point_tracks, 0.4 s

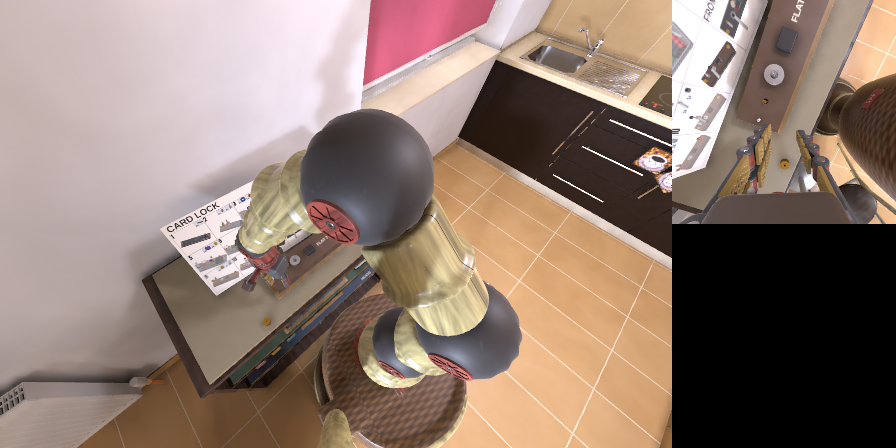R -180 180 802, 1 52 85, 91 35 -22, 40. Base. Camera 905, 0 -54 -84
0: (270.2, 264.9, 0.700)
1: (270.6, 275.6, 0.809)
2: (286.8, 283.2, 0.796)
base: (0.000, 0.000, 0.000)

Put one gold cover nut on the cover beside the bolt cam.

0: (253.0, 296.5, 0.674)
1: (254.2, 305.8, 0.778)
2: (272.7, 309.8, 0.772)
